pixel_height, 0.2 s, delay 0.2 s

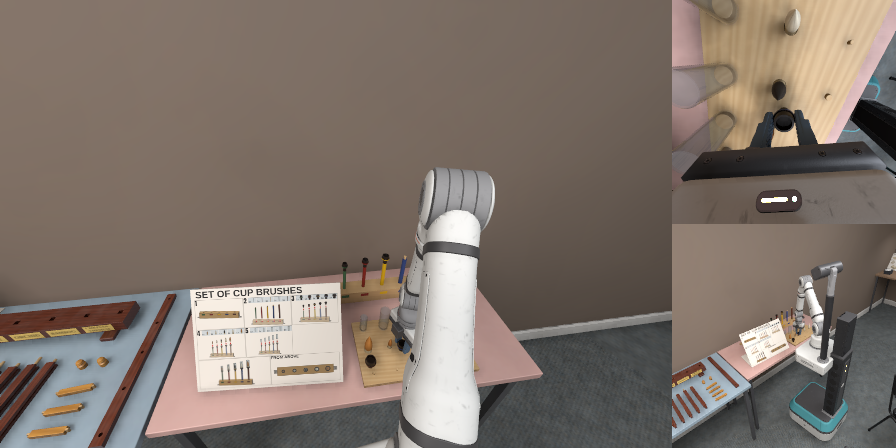R 211 773 460, 0 100 -1, 42 -1 -91, 30. Base. Camera 819, 0 56 83, 100 0 0

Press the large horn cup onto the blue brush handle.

R404318122500500500470 B500500500
